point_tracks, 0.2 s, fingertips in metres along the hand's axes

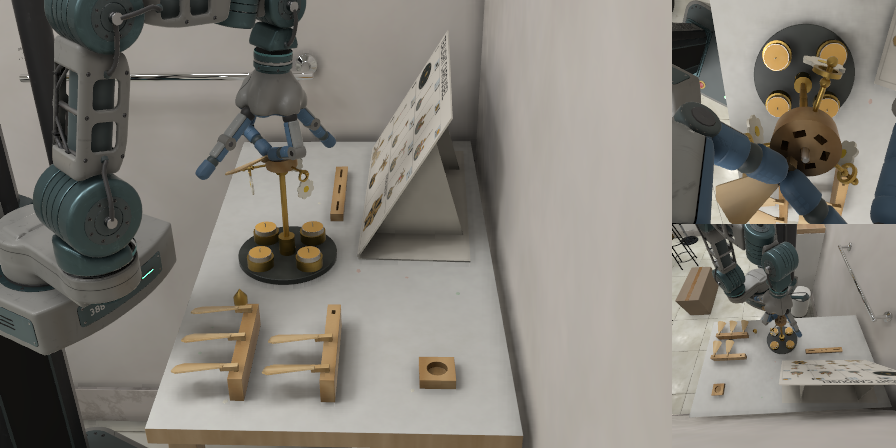R -106 -93 1358, -6 90 43, 67 36 -65, 0, tips 0 -10 126, 126 0 136, 0 10 126, -126 0 136. Base. Camera 803, -3 -86 -52
0: (271.0, 92.4, 1.307)
1: (264.8, 162.9, 1.365)
2: (272.5, 166.9, 1.352)
3 thumb: (0.000, -0.010, 0.126)
4 index: (0.126, 0.000, 0.136)
5 middle: (0.000, 0.010, 0.126)
6 ring: (-0.126, 0.000, 0.136)
base: (0.000, 0.000, 0.000)

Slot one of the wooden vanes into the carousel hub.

0: (270.7, 92.4, 1.307)
1: (264.5, 161.8, 1.368)
2: (270.4, 166.4, 1.354)
3 thumb: (0.000, -0.001, 0.118)
5 middle: (0.000, -0.004, 0.111)
6 ring: (-0.127, 0.000, 0.136)
